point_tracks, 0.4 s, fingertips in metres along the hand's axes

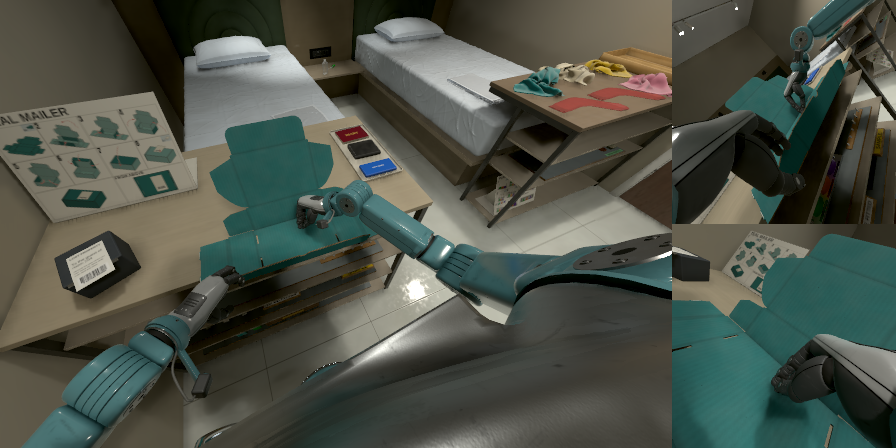R -101 4 678, -34 67 66, -65 -68 35, 0, tips 13 47 123, 21 50 125, 3 47 121. L -225 157 492, 5 27 96, -23 94 -25, 41, tips 15 -19 125, 22 -74 125, 4 -75 125. Base. Head -27 53. Camera 562, 0 -60 -80
0: (312.5, 194.5, 0.599)
1: (303.7, 226.6, 0.675)
2: (299.7, 222.1, 0.682)
3 thumb: (0.013, 0.047, 0.123)
4 index: (0.021, 0.050, 0.125)
5 middle: (0.003, 0.047, 0.121)
10: (197.6, 296.9, 0.377)
11: (227.4, 308.9, 0.484)
12: (237.2, 280.4, 0.500)
13 thumb: (0.015, -0.019, 0.125)
14 index: (0.022, -0.074, 0.125)
15 middle: (0.004, -0.075, 0.125)
base: (0.000, 0.000, 0.000)
head: (-0.470, 0.930)

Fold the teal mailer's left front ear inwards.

0: (314.2, 198.9, 0.612)
1: (305.9, 230.4, 0.687)
2: (302.0, 226.1, 0.694)
3 thumb: (0.019, 0.072, 0.109)
4 index: (0.019, 0.030, 0.115)
5 middle: (0.005, 0.041, 0.120)
10: (202.6, 321.8, 0.418)
11: (226.6, 320.6, 0.532)
12: (237.9, 295.7, 0.541)
13 thumb: (0.016, -0.019, 0.124)
14 index: (0.022, -0.075, 0.125)
